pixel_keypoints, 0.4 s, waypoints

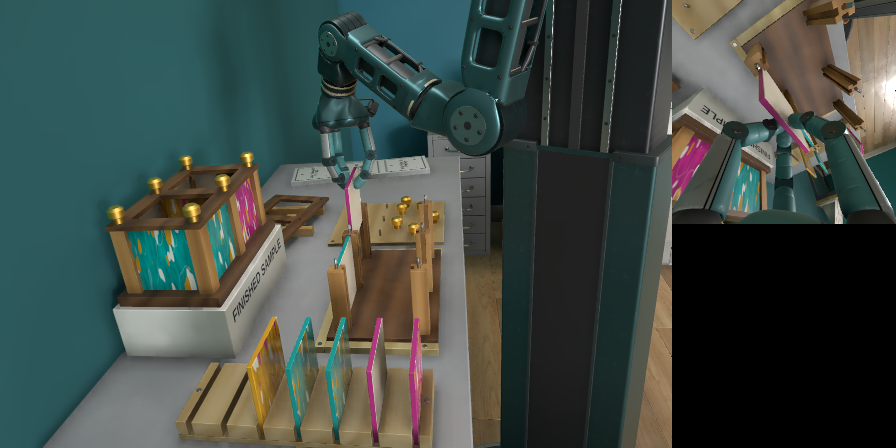R 22 -76 974, 13 98 18, 30 13 -94, 2, tips 0 -7 150, 12 7 153, -6 3 152. Base. Camera 525, -11 -91 -40

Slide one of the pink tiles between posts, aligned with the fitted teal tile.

R505378524511476529517479516t500516490i471483479m523486480 B500500500
